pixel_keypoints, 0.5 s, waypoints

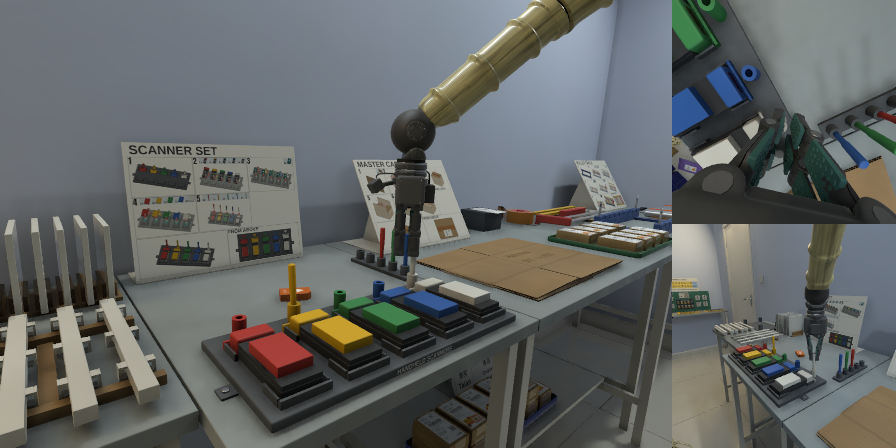R 145 47 814, -3 98 18, 13 -18 98, 11. Base. Camera 297, 2 -98 -19

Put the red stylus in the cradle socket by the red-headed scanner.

R572445500569536491568528509 B500500500
